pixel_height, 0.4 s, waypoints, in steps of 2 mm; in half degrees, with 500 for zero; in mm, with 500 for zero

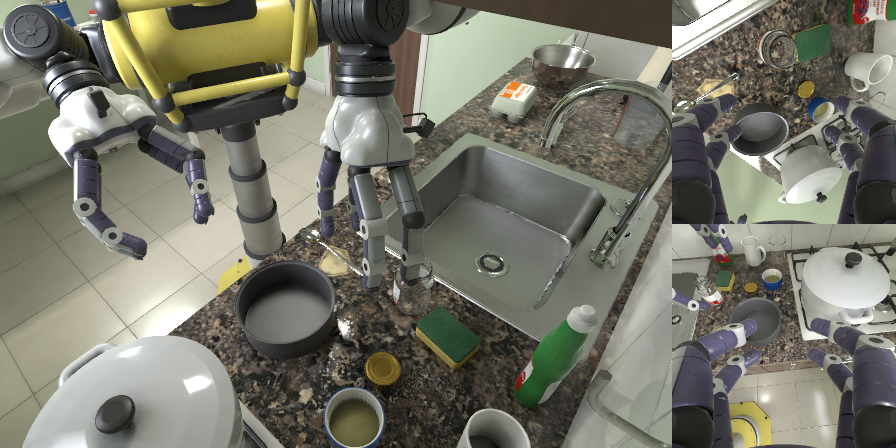R -286 445 459, 51 67 -54, -73 0 -68, 88, tips 30 -57 234, 29 57 235, -29 57 235, -29 -57 235. L 29 481 440, -1 94 -33, 36 -31 -88, 163, tips 29 97 235, 29 -91 235, -29 -91 235, -29 91 235. Camera 1569, -2 70 71, 100 3 0

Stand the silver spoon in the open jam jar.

R168225562500500500499t500500500i500500500m500500500r500500500 L358234540506530493469t500486500i500520500m500520500r500480500
